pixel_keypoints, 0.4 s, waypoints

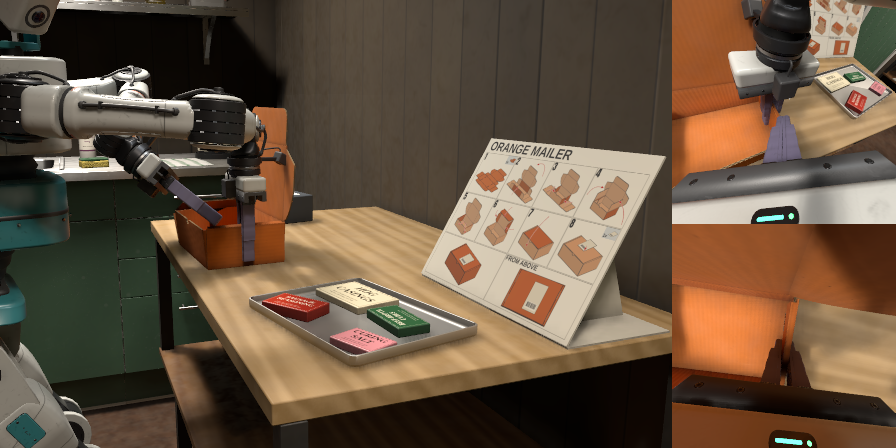R -184 63 1388, 0 98 19, 43 17 -89, 9. L -245 -12 1349, 79 61 0, 9 -11 -99, 0. Base. Camera 1169, 0 -98 -19

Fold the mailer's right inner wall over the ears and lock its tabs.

R409458500409542498412545502 L334452505380506503381508507 B500500500
